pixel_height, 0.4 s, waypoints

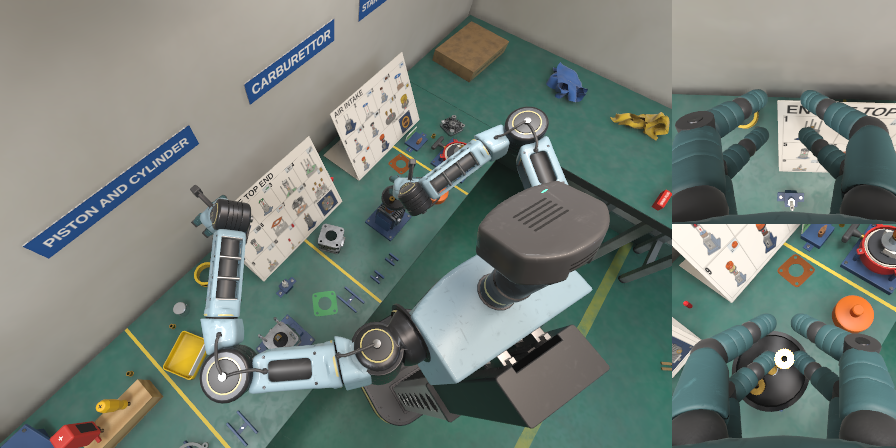R 216 917 596, 5 72 69, 100 0 -8, 11, tips 19 -14 131, 19 13 131, -19 14 131, -19 -14 131. L -328 804 421, -49 77 41, 64 0 77, 26, tips 18 21 131, 19 -21 131, -19 -22 131, -19 21 131. Base. Camera 1144, 0 90 44, 100 0 0

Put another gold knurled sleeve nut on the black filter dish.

R400182216501500500501t500500500i500500500m500494498r500506498 L212214340500500500499i500499500m500500500r500500500 B500500500
